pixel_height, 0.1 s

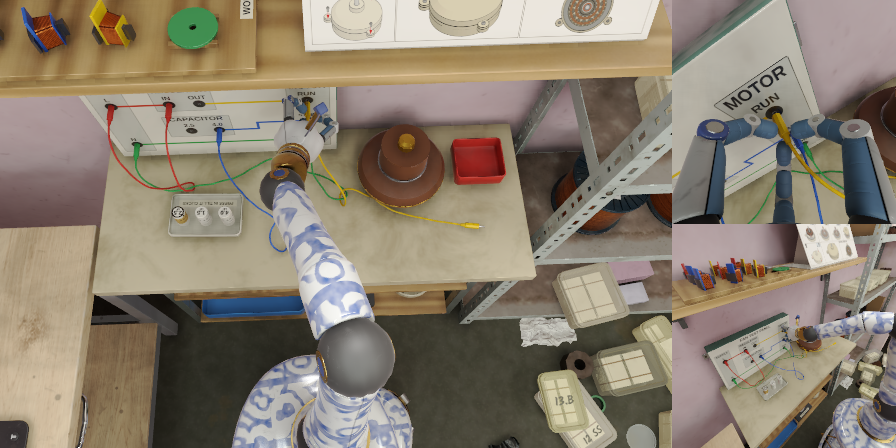R -60 924 594, 12 46 88, 49 74 -46, 17, tips 0 -16 133, 14 9 132, -15 9 133. Base. Camera 1129, 0 93 36, 100 1 0

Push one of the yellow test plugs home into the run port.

R306114205507499501499t500500500i500500500m500500500 B500500500
